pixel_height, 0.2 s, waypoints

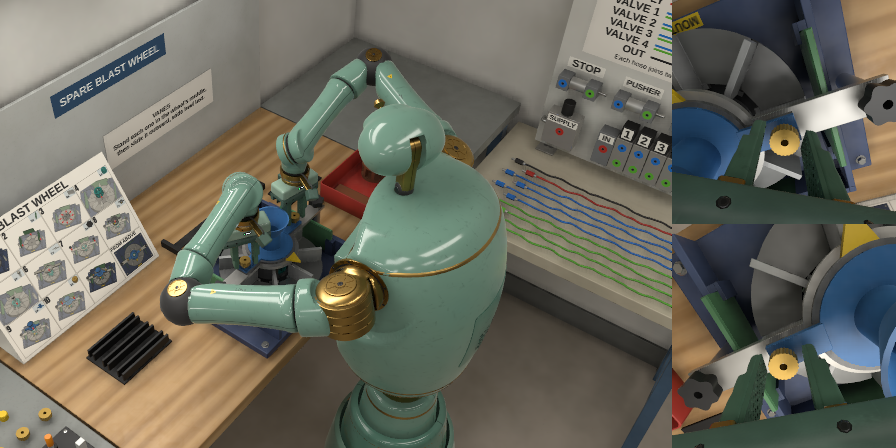R -35 1319 1423, 1 100 -1, -73 0 -69, 35. L -142 1318 1267, 0 100 -1, -92 0 -40, 35. Base. Camera 1438, 3 69 73, 100 -5 0

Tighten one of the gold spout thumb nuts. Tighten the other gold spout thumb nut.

R293215119499439500500 L244259120500439500500 B500500500
